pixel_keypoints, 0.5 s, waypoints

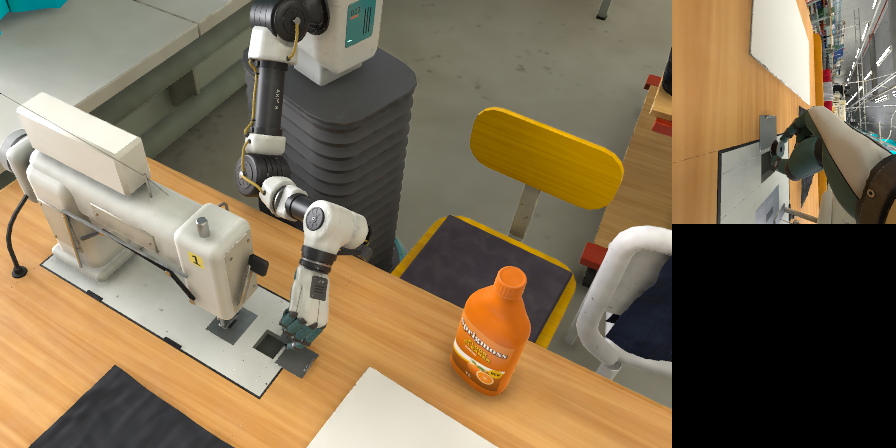R -84 206 1155, -56 67 48, 27 69 -67, 13, tips 15 27 124, 15 65 125, 6 45 65, -10 42 58, -22 42 52. Camera 1029, 2 -67 -74

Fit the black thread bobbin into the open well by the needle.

R477608504441659501443673509t500507498i501494499m500500500r500500500l500500500
